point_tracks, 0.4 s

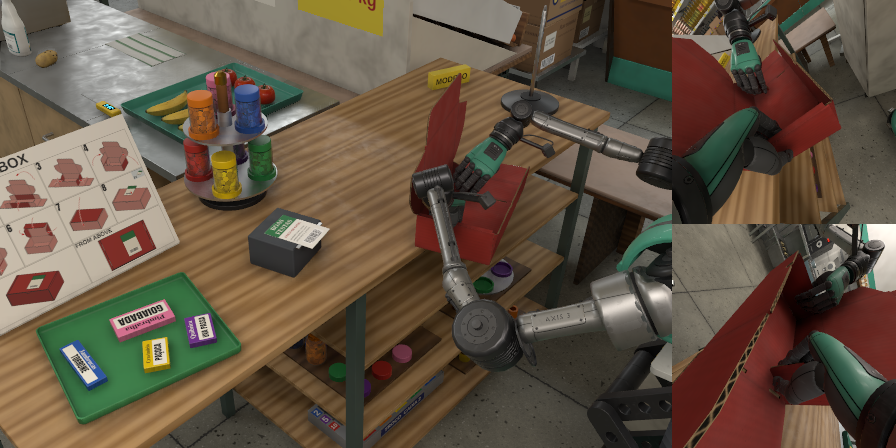R 315 -72 1676, -43 69 58, -44 40 -80, 0, tips 17 33 123, 21 49 125, 4 44 124, -12 45 121, -28 49 109. L 240 29 1491, 1 82 58, -43 52 -74, 3, tips 15 -39 123, 19 -57 125, 4 -58 124, -13 -58 121, -28 -58 109. Base. Camera 1820, -1 -82 -58
0: (495.8, 155.2, 1.606)
1: (468.4, 191.3, 1.684)
2: (466.0, 194.3, 1.668)
3: (0.017, 0.033, 0.123)
4: (0.021, 0.049, 0.125)
5: (0.004, 0.044, 0.124)
6: (-0.012, 0.045, 0.121)
7: (-0.028, 0.049, 0.109)
10: (453.4, 189.0, 1.422)
11: (446.8, 239.9, 1.482)
12: (450.2, 234.0, 1.499)
13: (0.015, -0.039, 0.123)
14: (0.019, -0.057, 0.125)
15: (0.004, -0.058, 0.124)
16: (-0.013, -0.058, 0.121)
17: (-0.028, -0.058, 0.109)
base: (0.000, 0.000, 0.000)

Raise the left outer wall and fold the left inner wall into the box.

0: (494.9, 156.8, 1.611)
1: (467.7, 193.2, 1.687)
2: (465.3, 196.2, 1.671)
3: (0.017, 0.048, 0.119)
4: (0.019, 0.039, 0.121)
5: (0.004, 0.042, 0.123)
6: (-0.012, 0.044, 0.120)
10: (451.8, 188.6, 1.425)
11: (445.6, 239.3, 1.486)
12: (448.5, 234.3, 1.501)
13: (0.019, -0.066, 0.110)
14: (0.020, -0.042, 0.119)
15: (0.004, -0.051, 0.121)
16: (-0.013, -0.057, 0.121)
17: (-0.027, -0.057, 0.109)
